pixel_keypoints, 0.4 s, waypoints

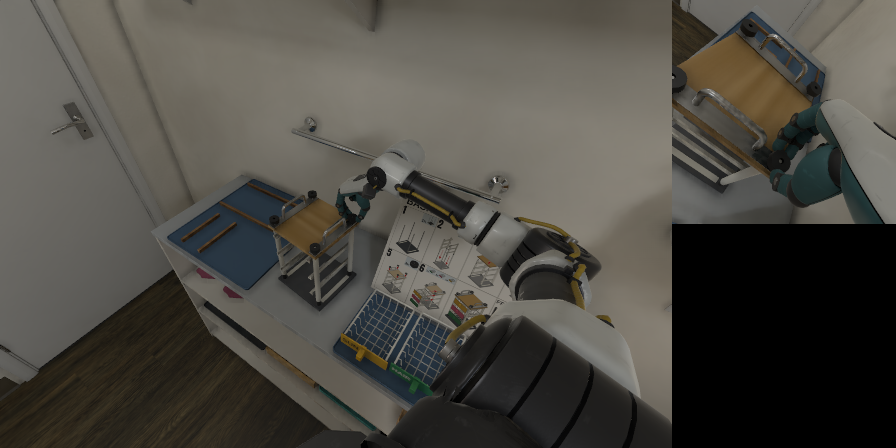R 44 -20 802, 1 73 68, -82 -39 42, 17, tips 13 32 123, 24 65 124, 6 64 125, -10 40 61, -20 39 55. Base. Head -43 43. Camera 786, 0 -73 -68

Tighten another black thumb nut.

R517428498518490500513483497t506517494i499493498m500491496r500501496l500501497 B500500500 E501499
